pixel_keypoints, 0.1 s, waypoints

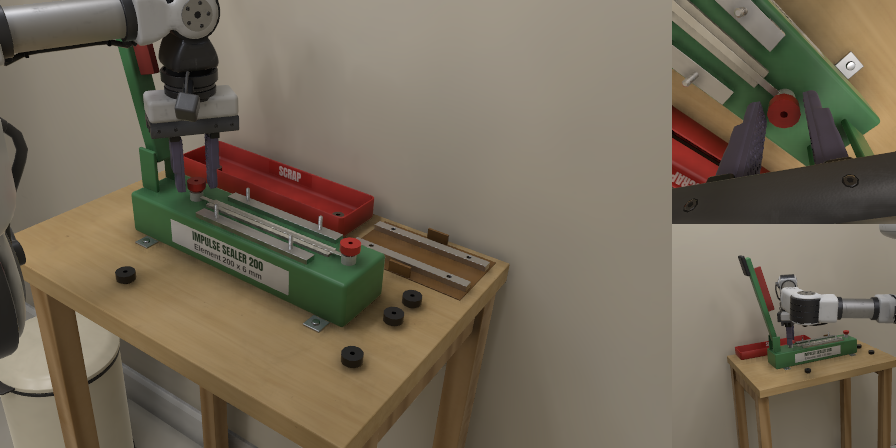R -188 -60 890, -5 87 49, -93 15 -35, 31. Base. Camera 487, 5 -87 -49

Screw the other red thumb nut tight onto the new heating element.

R355304500375424508344440491 B500500500
